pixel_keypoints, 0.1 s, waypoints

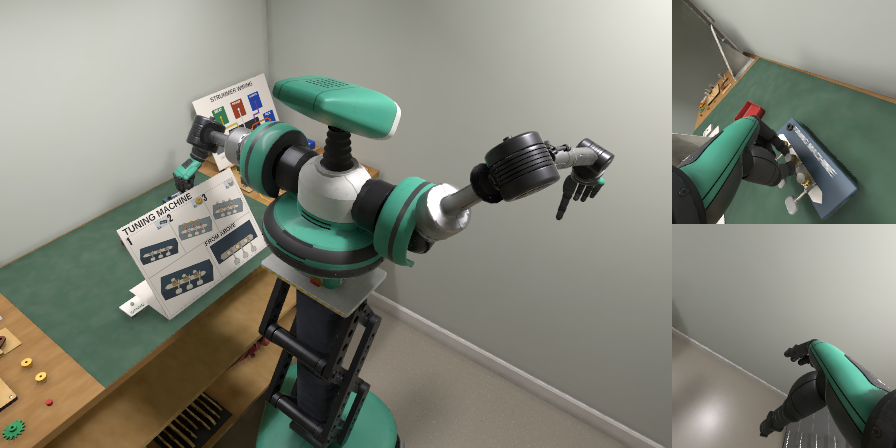R 588 -49 1185, -5 78 62, 60 -48 64, 96, tips 15 -12 123, 21 106 124, 4 106 125, -13 107 122, -28 104 102. L -571 -130 1776, -5 79 61, 76 -36 53, 2, tips 15 -35 125, 16 -60 126, 6 -44 75, -10 -40 66, -21 -39 60. Base. Camera 1092, 5 -78 -62

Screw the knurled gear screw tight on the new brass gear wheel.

R745410500721486500734455500 L346407500353448498350448502t500489496i503514496m500500497r500500498l500500498 B500500500
